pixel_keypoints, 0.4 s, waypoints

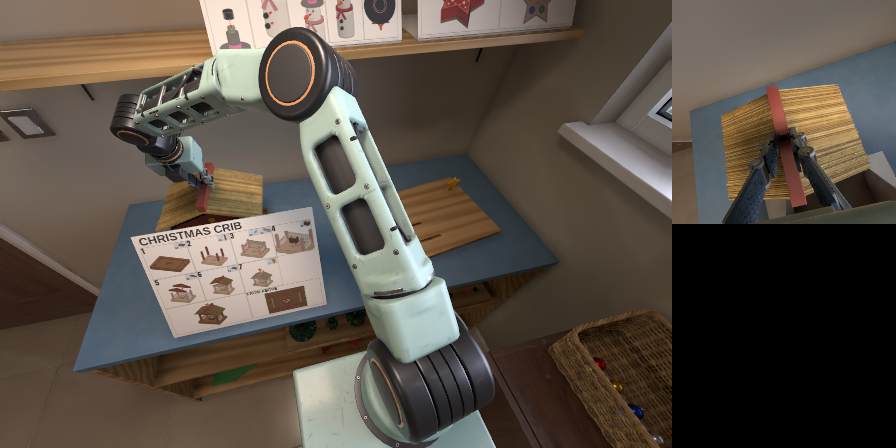R -365 -112 743, -7 24 97, 99 -13 10, 20. Base. Head -14 51. Camera 766, 0 -63 -78

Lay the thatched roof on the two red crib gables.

R348410503365440504372439501 B500500500 E500499
